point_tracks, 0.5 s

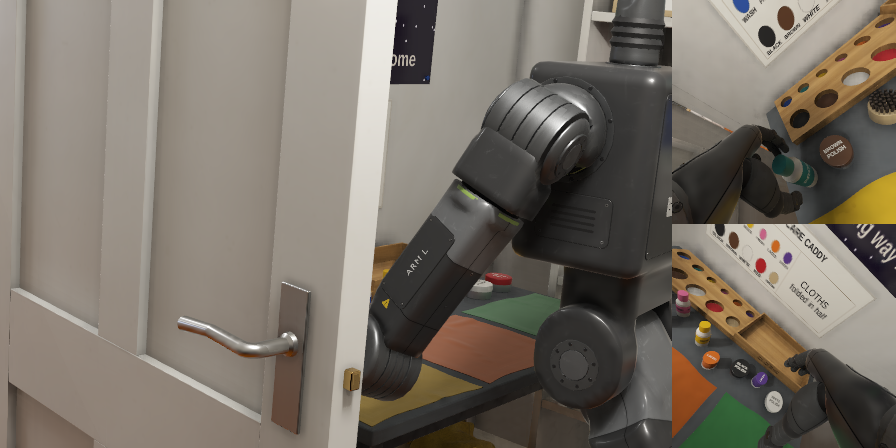R 292 -26 1976, -8 98 20, -80 -19 57, 96, tips 15 -12 123, 21 106 124, 4 106 125, -13 107 122, -28 104 102. L -152 128 1613, -8 98 20, 74 20 -64, 57, tips 15 -11 124, 24 -83 126, 6 -83 125, -10 -40 66, -22 -39 60. Base. Camera 537, 8 -98 -20
0: (501.7, 143.9, 1.952)
1: (522.6, 214.5, 1.943)
2: (466.6, 203.2, 2.009)
3: (0.015, -0.012, 0.123)
4: (0.021, 0.106, 0.124)
5: (0.004, 0.106, 0.125)
6: (-0.013, 0.107, 0.122)
7: (-0.028, 0.104, 0.102)
10: (238.7, 230.5, 1.589)
11: (251.2, 315.1, 1.588)
12: (216.3, 302.4, 1.638)
13: (0.015, -0.011, 0.124)
14: (0.024, -0.083, 0.126)
15: (0.006, -0.083, 0.125)
16: (-0.010, -0.040, 0.066)
17: (-0.022, -0.039, 0.060)
base: (0.000, 0.000, 0.000)

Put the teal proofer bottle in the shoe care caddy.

0: (501.6, 143.9, 1.952)
1: (522.5, 214.5, 1.943)
2: (466.5, 203.2, 2.009)
10: (238.4, 235.5, 1.591)
11: (248.2, 319.0, 1.594)
12: (218.6, 308.0, 1.636)
13: (0.015, -0.017, 0.124)
14: (0.024, -0.076, 0.126)
15: (0.006, -0.077, 0.125)
17: (-0.022, -0.040, 0.060)
